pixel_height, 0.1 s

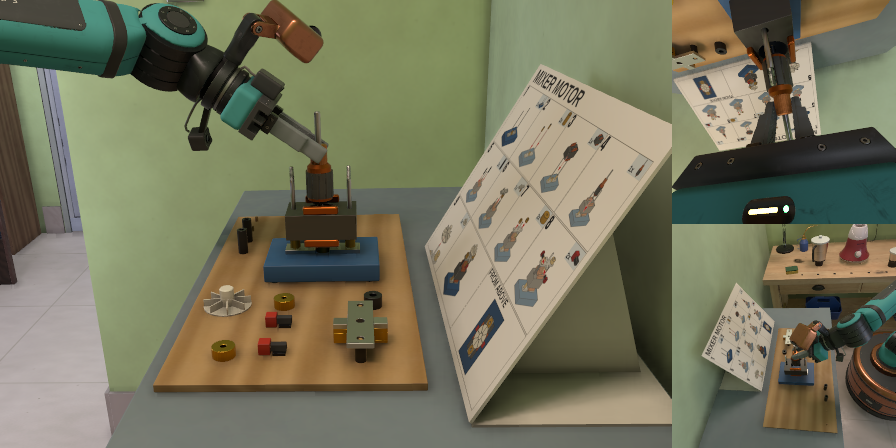R -31 203 844, 81 59 -3, 4 0 100, 21. Camera 379, -1 34 94, 100 3 0

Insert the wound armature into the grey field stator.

R315148175500500500479
